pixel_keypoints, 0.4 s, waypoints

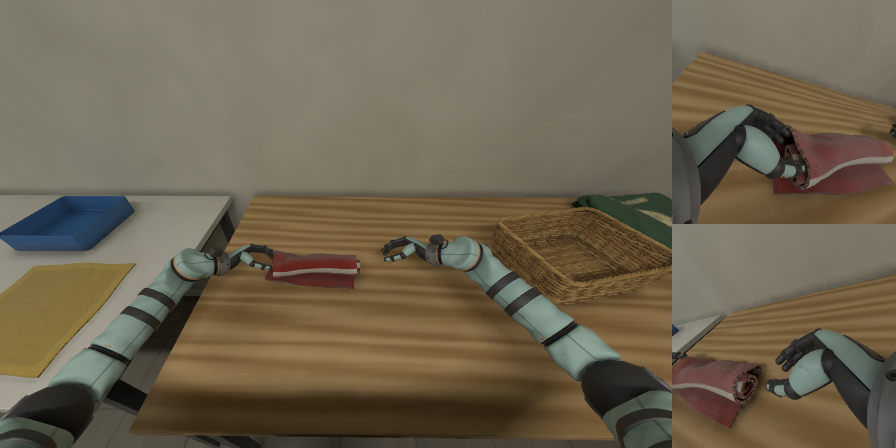R 145 86 643, -89 40 23, 1 -49 87, 23, tips 12 21 105, 18 57 105, 3 57 106. L -191 106 657, 90 35 24, 2 52 -85, 38, tips 13 -14 105, 18 -65 105, 3 -64 105. Base. Head 0 30. Camera 544, 0 -77 -64

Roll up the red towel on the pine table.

R594500466555539458551524475t500499500i500500500m500500500 L384524484423558479429536493t500500500i500500500m500500500 B500500500 E500501
